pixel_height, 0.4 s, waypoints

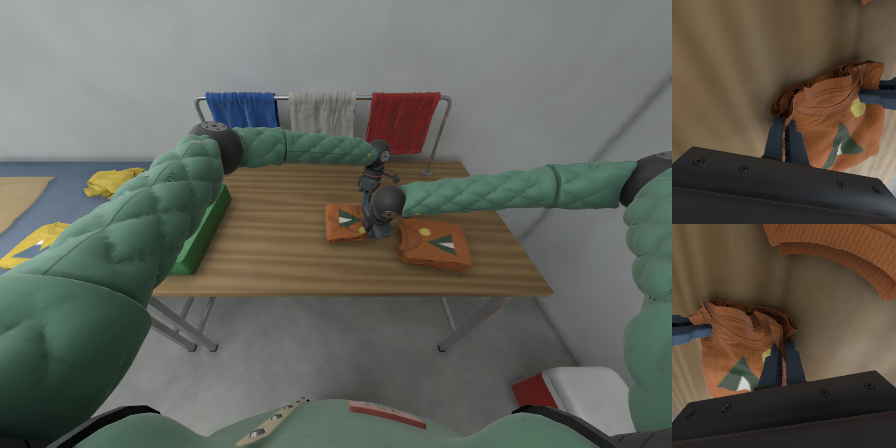R 117 592 518, -12 95 30, 36 32 -88, 7. L 114 592 654, -15 95 -27, -44 -31 -84, 5. Base. Head 0 46. Camera 611, 0 73 69, 100 0 0

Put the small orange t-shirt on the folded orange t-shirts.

R368229036499500500497 L364202035500500500498
